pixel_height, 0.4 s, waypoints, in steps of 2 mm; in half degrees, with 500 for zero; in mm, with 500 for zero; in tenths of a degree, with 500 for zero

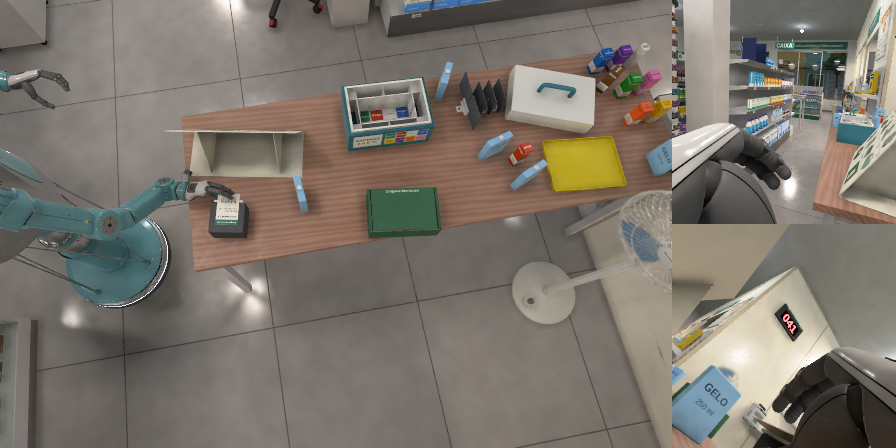R -372 1421 542, 88 44 -18, 43 -90 -9, 36, tips 15 21 124, 21 72 126, 4 72 125. L -927 1269 839, 68 62 -38, -64 26 -72, 60, tips 15 -9 124, 21 -84 125, 4 -85 125. Base. Camera 2278, 0 96 30, 100 0 0

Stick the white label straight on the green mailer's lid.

R227195429500500500489t500505500i500494500m500495500 L057096505500500500501t500500500i500500500m500500500
